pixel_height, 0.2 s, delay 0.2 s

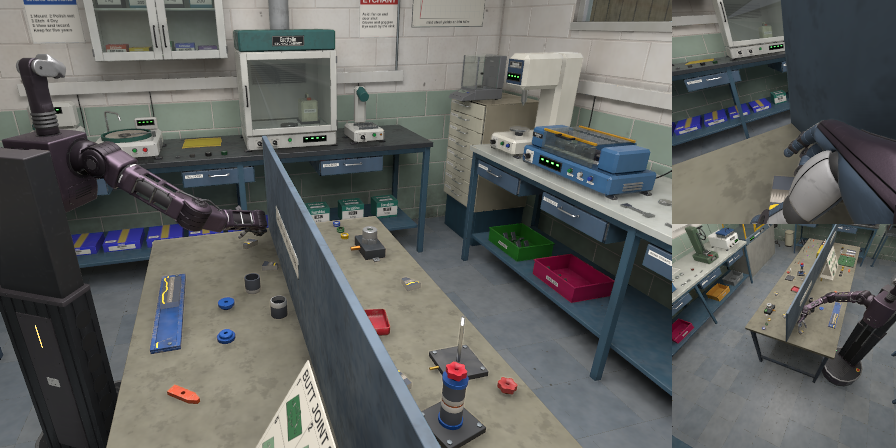R -350 748 1642, -62 70 35, 50 0 87, 46, tips 13 -1 105, 12 79 106, 5 37 62, -9 34 56, -18 32 50. Base. Camera 812, 0 40 92, 100 1 0

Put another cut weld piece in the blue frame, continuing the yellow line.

R248236044500500499499t500500500i500500500m500500500r500500500l500500500 B500500500
